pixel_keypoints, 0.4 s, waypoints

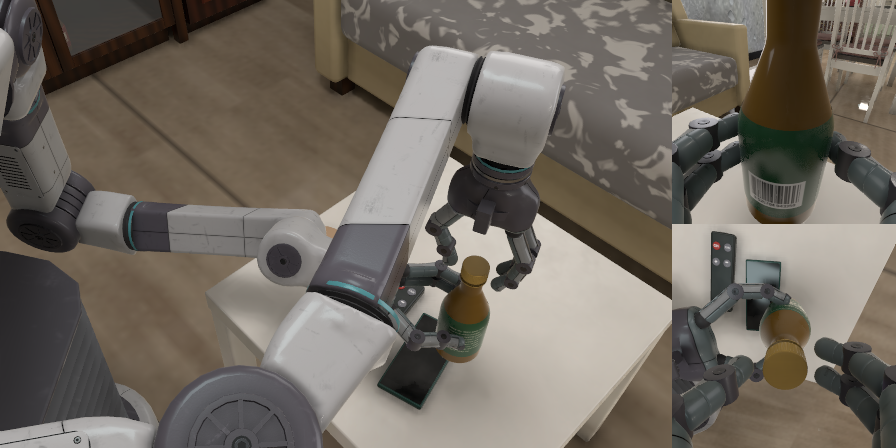R 163 46 766, 0 67 74, 90 32 -29, 44, tips 0 -31 145, 12 30 146, -12 30 147. L 158 120 849, 93 36 -7, -32 70 -63, 53, tips 0 36 145, 12 -35 146, -12 -34 147. Camera 1327, 0 -67 -74

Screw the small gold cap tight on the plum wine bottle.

R656449500613545499663571501t500502500i500498500m500497500 L535586499616664505626610494t500470490i500526493m500527493
